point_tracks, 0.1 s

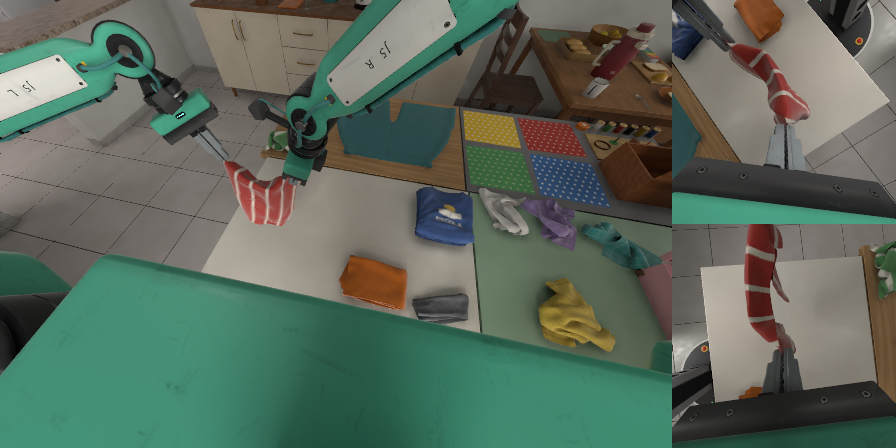R -96 -105 516, -33 33 89, 18 -90 40, 2. L -261 -157 512, 35 56 75, -85 53 0, 2. Base. Head 12 58. Camera 1501, 0 -53 -85
0: (303.9, 144.1, 0.409)
1: (292.1, 181.3, 0.511)
2: (294.5, 173.5, 0.520)
10: (173.9, 103.8, 0.421)
11: (216.6, 156.6, 0.512)
12: (224.6, 151.6, 0.512)
base: (0.000, 0.000, 0.000)
head: (0.208, 1.013)

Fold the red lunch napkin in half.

0: (302.8, 144.4, 0.405)
1: (293.2, 181.7, 0.509)
2: (295.4, 174.4, 0.517)
10: (175.3, 108.8, 0.422)
11: (217.8, 160.0, 0.514)
12: (225.1, 155.0, 0.516)
